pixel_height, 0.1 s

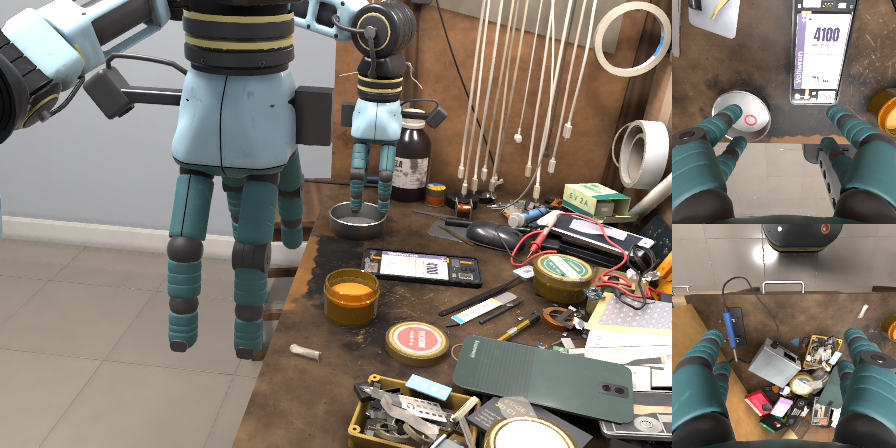R -51 200 345, 0 100 0, 12 0 99, 112, tips 19 -66 131, 19 66 131, -19 66 131, -19 -66 131. L 64 323 803, 0 100 1, -12 1 -99, 80, tips 19 49 131, 19 -48 132, -19 -48 132, -19 48 131. Camera 417, 2 43 90, 100 -4 0

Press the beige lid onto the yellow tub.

R244271218500500500500i500500500m500500500 L383209095499500500502t500501500i500499500m500499500r500501500
